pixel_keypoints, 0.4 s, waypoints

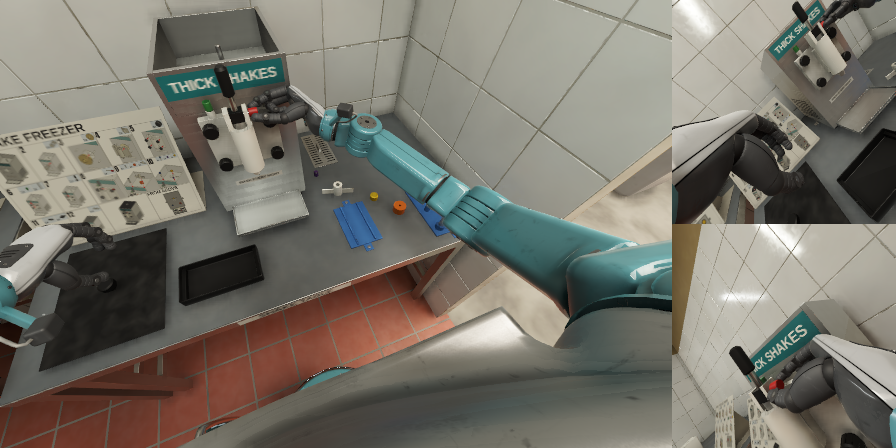R -160 -227 502, -94 29 -19, -33 -90 30, 6, tips 16 32 125, 16 60 126, 6 45 62. L -392 61 415, -6 29 96, 17 95 -28, 36, tips 16 -21 124, 24 -72 125, 6 -72 125. Base. Camera 1344, 0 -57 -82

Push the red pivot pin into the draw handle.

R477314500423343495418319505t499487500i499515500m500498504 L183533500265581499268527501t500500500i500499501m499500500 B500500500
